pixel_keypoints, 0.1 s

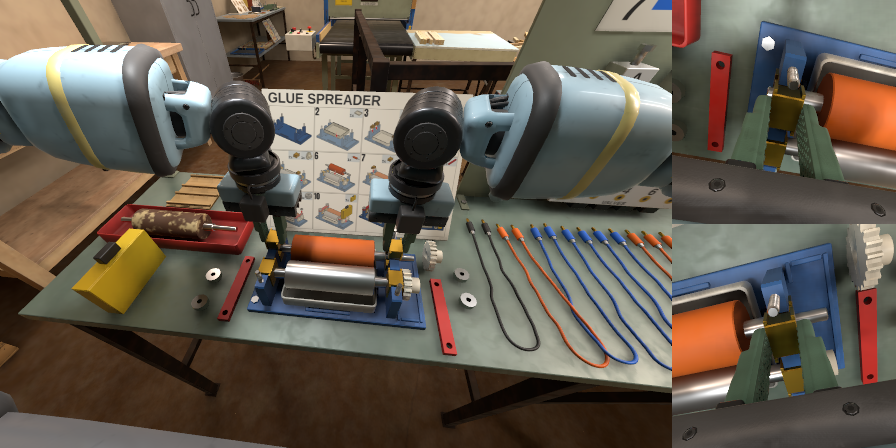R 105 35 424, 1 69 73, 99 7 -8, 22. L -114 21 440, -1 70 72, 99 9 -7, 22. Base. Head 6 46. Camera 427, 0 -70 -72

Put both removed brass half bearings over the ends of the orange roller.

R574446493553526493564528497 L423435497442517500432515496
